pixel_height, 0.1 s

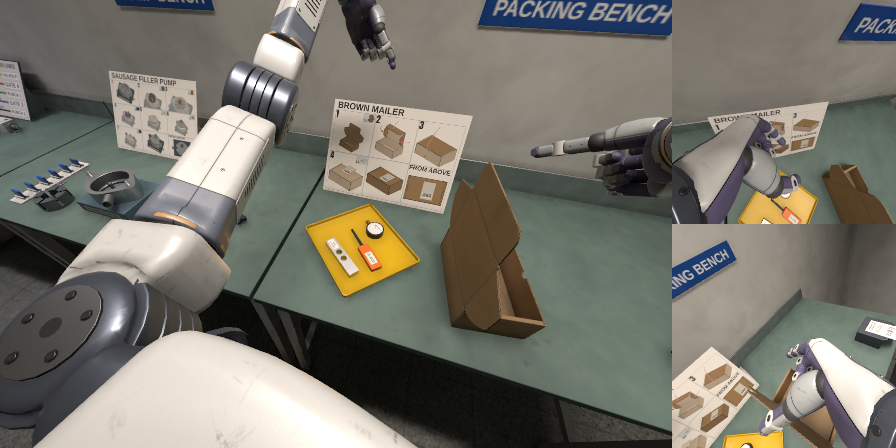R 336 191 304, -24 64 73, 97 21 13, 72, tips 15 -12 123, 15 105 124, 6 44 75, -10 41 66, -21 39 60. L 122 155 637, 50 71 -49, -24 -42 -87, 32, tips 15 -14 125, 15 -80 125, 6 -43 74, -10 -40 66, -21 -39 60. Base. Head 34 47. Camera 580, 0 74 68, 100 0 0

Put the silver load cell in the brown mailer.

R575156389500500500501t500500500i501500500m500500500r500499500l500500500 L391058425500500500499t500500500i500500500m501500500r500500500l500500500 B486549488
